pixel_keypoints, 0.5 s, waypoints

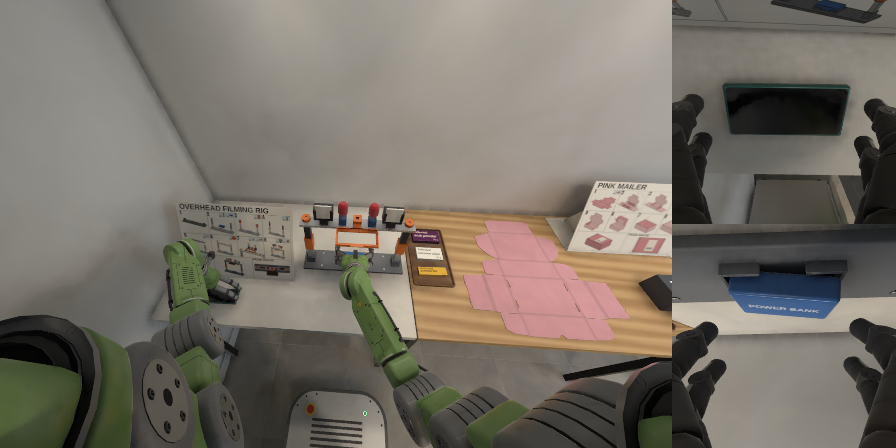R 70 113 928, 6 -25 97, -100 -5 4, 108, tips 19 -62 147, 18 62 146, -18 62 147, -18 -62 147. L -431 245 867, 0 63 78, 100 5 -4, 126, tips 18 74 146, 18 -74 146, -18 -73 147, -18 74 146. Base. Camera 1668, 0 -64 -77

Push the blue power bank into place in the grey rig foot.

R518562537t500500500i500500501m500500501r500500500 L367576501t500501500i500500501m500500500r500500500 B500500500
